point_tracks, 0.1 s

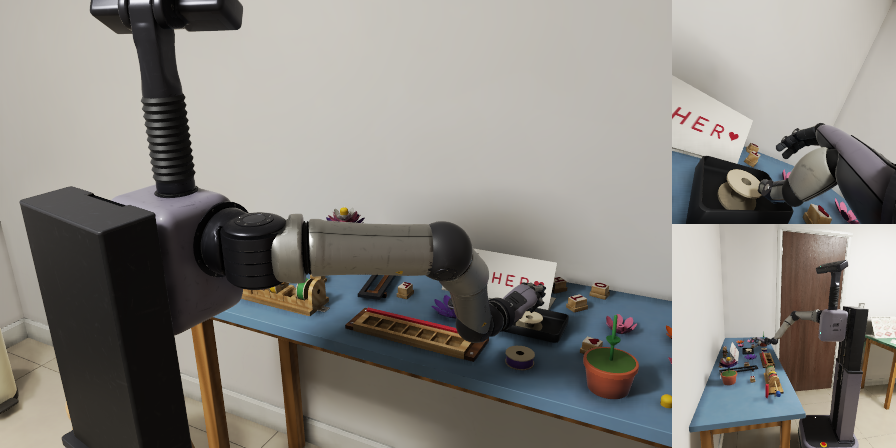R 403 171 1376, 49 36 80, 65 -76 -6, 40, tips 13 13 104, 20 66 106, 5 66 105, -9 34 55. Base. Camera 740, -5 -93 -35
0: (510.8, 288.7, 1.280)
1: (517.0, 315.2, 1.377)
2: (536.2, 293.7, 1.374)
3: (0.013, 0.013, 0.104)
4: (0.020, 0.066, 0.106)
5: (0.005, 0.066, 0.105)
6: (-0.009, 0.034, 0.055)
base: (0.000, 0.000, 0.000)

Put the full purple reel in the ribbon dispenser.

0: (517.9, 292.0, 1.253)
1: (511.4, 322.8, 1.355)
2: (542.0, 294.6, 1.352)
3: (0.013, 0.000, 0.104)
4: (0.020, 0.079, 0.106)
5: (0.005, 0.079, 0.105)
